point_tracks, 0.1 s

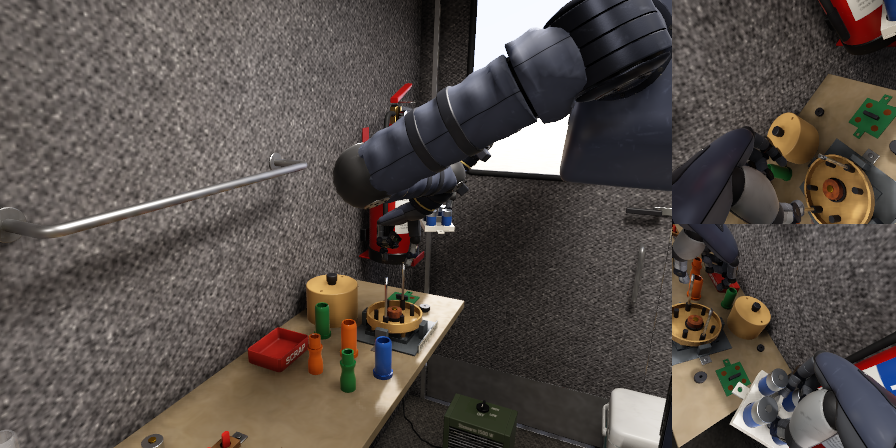R 265 -24 1267, 1 96 27, -100 2 -1, 13, tips 16 27 124, 15 65 125, 6 45 62, -10 42 56, -22 42 51. L 133 75 1063, -10 98 14, 73 17 -66, 29, tips 15 -17 125, 15 -77 126, 6 -44 74, -10 -40 66, -21 -39 60. Base. Camera 1305, -2 -96 -27
0: (437.7, 168.8, 1.235)
1: (441.9, 213.9, 1.268)
2: (429.5, 214.1, 1.267)
3: (0.016, 0.027, 0.124)
4: (0.015, 0.065, 0.125)
5: (0.006, 0.045, 0.062)
6: (-0.010, 0.042, 0.056)
7: (-0.022, 0.042, 0.051)
10: (402.0, 203.4, 1.046)
11: (404.4, 259.6, 1.047)
12: (386.5, 254.7, 1.080)
13: (0.015, -0.017, 0.125)
14: (0.015, -0.077, 0.126)
15: (0.006, -0.044, 0.074)
16: (-0.010, -0.040, 0.066)
17: (-0.021, -0.039, 0.060)
base: (0.000, 0.000, 0.000)

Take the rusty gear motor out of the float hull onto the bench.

0: (437.7, 168.4, 1.234)
1: (439.5, 213.6, 1.267)
2: (431.9, 213.7, 1.267)
3: (0.016, 0.043, 0.119)
4: (0.018, 0.049, 0.120)
5: (0.006, 0.045, 0.063)
6: (-0.010, 0.042, 0.057)
7: (-0.021, 0.042, 0.051)
10: (401.6, 205.9, 1.047)
11: (404.1, 262.0, 1.048)
12: (386.0, 257.1, 1.081)
13: (0.015, -0.016, 0.125)
